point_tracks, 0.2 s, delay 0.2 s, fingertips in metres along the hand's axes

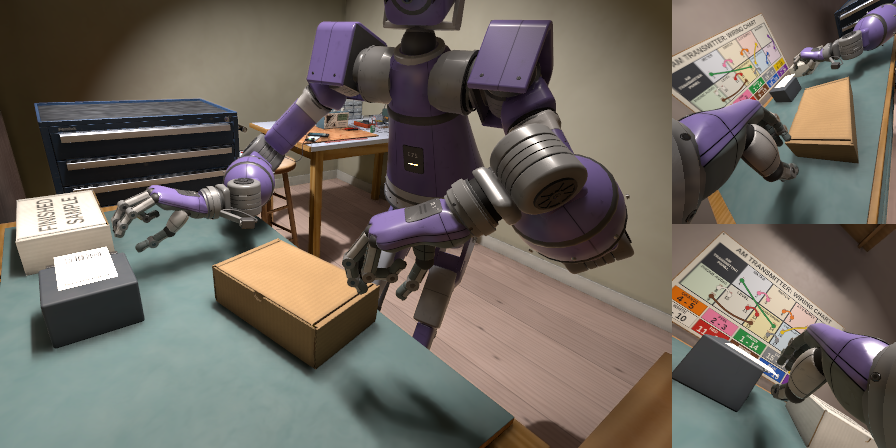R -358 23 690, -68 70 -20, -43 -61 -66, 31, tips 15 24 124, 24 70 126, 6 70 126, -10 41 66. L 58 77 500, -22 84 49, 97 24 2, 36, tips 15 -19 124, 24 -70 126, 7 -70 125, -10 -40 66. Base. Camera 419, 5 -91 -41
0: (183.4, 189.6, 0.715)
1: (142.5, 244.7, 0.707)
2: (119.9, 227.4, 0.673)
3 thumb: (0.015, 0.024, 0.124)
4 index: (0.024, 0.070, 0.126)
5 middle: (0.006, 0.070, 0.126)
6 ring: (-0.010, 0.041, 0.066)
10: (409.5, 201.5, 0.441)
11: (401.6, 288.9, 0.500)
12: (358.7, 278.4, 0.499)
13 thumb: (0.015, -0.019, 0.124)
14 index: (0.024, -0.070, 0.126)
15 middle: (0.007, -0.070, 0.125)
16 ring: (-0.010, -0.040, 0.066)
base: (0.000, 0.000, 0.000)

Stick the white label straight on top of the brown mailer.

0: (183.5, 190.5, 0.716)
1: (142.5, 245.4, 0.708)
2: (119.9, 228.1, 0.675)
3 thumb: (0.015, 0.024, 0.125)
10: (409.6, 201.6, 0.441)
11: (398.8, 288.2, 0.500)
12: (361.9, 279.1, 0.500)
13 thumb: (0.015, -0.026, 0.124)
14 index: (0.024, -0.067, 0.125)
15 middle: (0.007, -0.067, 0.125)
16 ring: (-0.010, -0.039, 0.066)
